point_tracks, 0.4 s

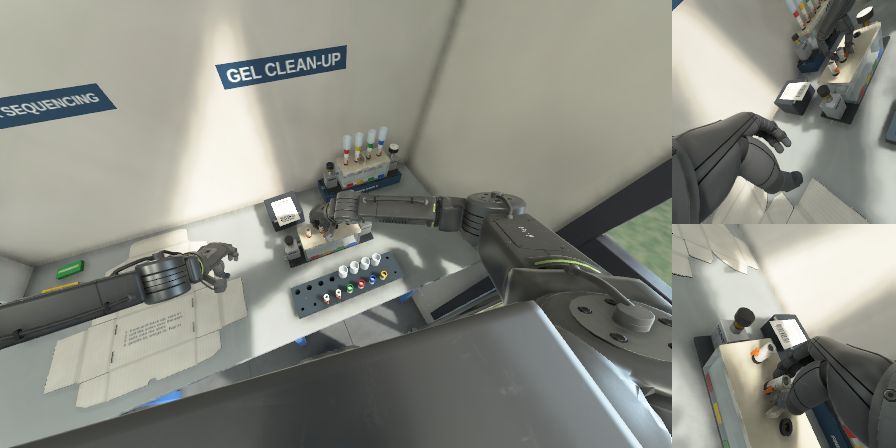R -49 10 728, 2 51 86, -79 -51 33, 12, tips 10 24 104, 20 48 105, 6 48 104, -8 36 47, -18 35 43. L -277 110 585, -1 55 83, -7 83 -55, 34, tips 13 -16 104, 20 -62 105, 5 -62 105, -9 -34 55, -18 -33 50. Base. Head -14 56. Camera 1530, 0 -56 -83
0: (316.6, 204.5, 0.625)
1: (323.8, 228.6, 0.722)
2: (316.3, 223.6, 0.733)
3: (0.010, 0.024, 0.104)
4: (0.020, 0.048, 0.105)
5: (0.006, 0.048, 0.104)
6: (-0.008, 0.036, 0.047)
7: (-0.018, 0.035, 0.043)
10: (207.5, 243.4, 0.485)
11: (225.3, 275.0, 0.570)
12: (232.1, 255.8, 0.600)
13: (0.013, -0.016, 0.104)
14: (0.020, -0.062, 0.105)
15: (0.005, -0.062, 0.105)
16: (-0.009, -0.034, 0.055)
17: (-0.018, -0.033, 0.050)
base: (0.000, 0.000, 0.000)
head: (-0.244, 0.978)

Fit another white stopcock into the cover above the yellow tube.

0: (316.4, 201.7, 0.596)
1: (326.4, 229.0, 0.690)
2: (313.8, 220.6, 0.707)
3: (0.013, 0.019, 0.104)
4: (0.020, 0.060, 0.105)
5: (0.006, 0.062, 0.104)
6: (-0.008, 0.035, 0.052)
7: (-0.018, 0.034, 0.047)
10: (207.5, 243.7, 0.484)
11: (225.3, 275.4, 0.569)
12: (232.1, 256.0, 0.599)
15: (0.004, -0.062, 0.105)
